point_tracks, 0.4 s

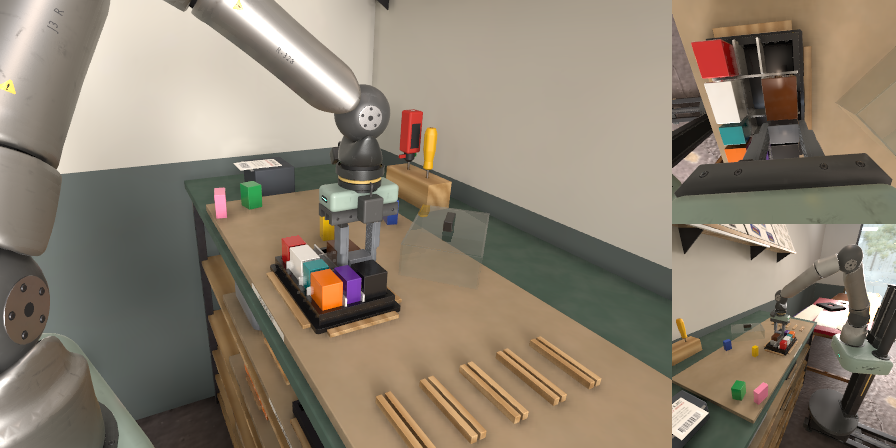R 33 53 701, -1 92 39, 90 -16 41, 39. Base. Camera 401, 1 -92 -39
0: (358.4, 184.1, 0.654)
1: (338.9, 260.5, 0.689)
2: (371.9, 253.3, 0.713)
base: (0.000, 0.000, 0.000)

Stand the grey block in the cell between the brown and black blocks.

0: (358.1, 186.4, 0.656)
1: (341.5, 261.9, 0.693)
2: (368.9, 255.9, 0.713)
